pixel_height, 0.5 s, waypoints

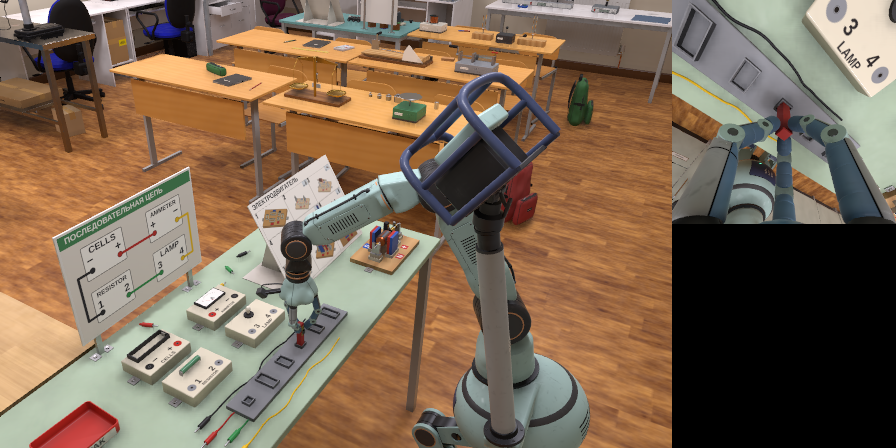R -84 971 1153, 1 100 1, 30 -1 95, 14, tips 0 -14 147, 12 7 147, -14 9 147. Base. Camera 1054, 0 51 86, 100 -1 0

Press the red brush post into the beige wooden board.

R299323082500500500486t500518488i476487481m524486482 B500500500
